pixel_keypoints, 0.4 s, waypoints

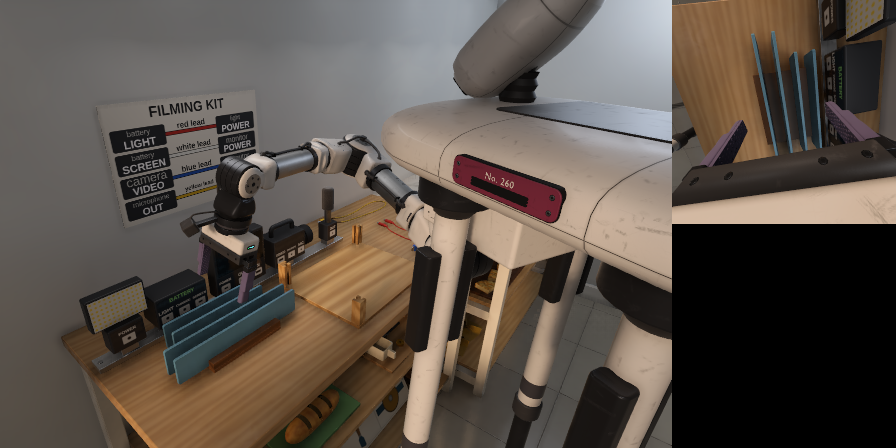R -229 117 805, -24 90 37, -80 -40 45, 110. Base. Camera 606, 1 -91 -42

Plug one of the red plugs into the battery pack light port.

R394506495421605493382569514 B500500500
